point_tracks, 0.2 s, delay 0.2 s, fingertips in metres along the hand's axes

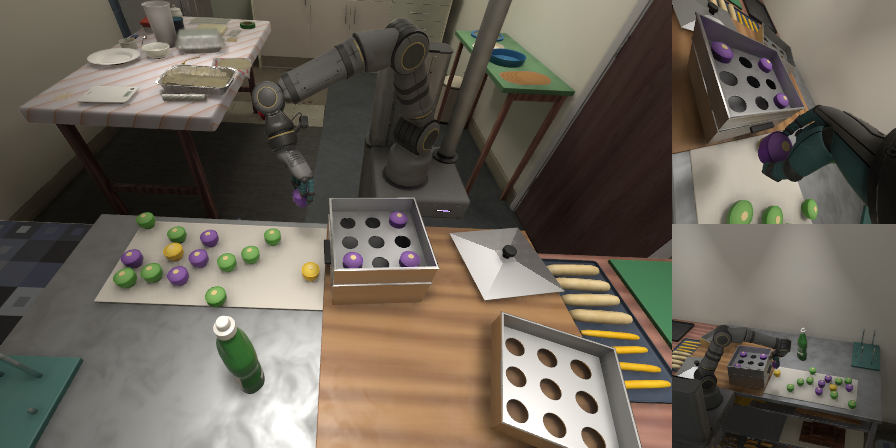R -79 -70 727, -5 69 72, 56 62 -55, 27, tips 13 13 104, 13 66 105, 5 38 54. Base. Camera 1554, 4 -68 -73
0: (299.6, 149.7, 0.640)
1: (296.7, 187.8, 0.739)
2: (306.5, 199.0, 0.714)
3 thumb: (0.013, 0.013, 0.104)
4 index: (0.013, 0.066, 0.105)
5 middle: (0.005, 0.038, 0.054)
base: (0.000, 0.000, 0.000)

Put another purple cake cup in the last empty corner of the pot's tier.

0: (348.2, 158.7, 0.645)
1: (339.5, 197.7, 0.739)
2: (349.5, 204.0, 0.725)
3 thumb: (0.013, 0.020, 0.103)
4 index: (0.013, 0.059, 0.105)
5 middle: (0.005, 0.037, 0.055)
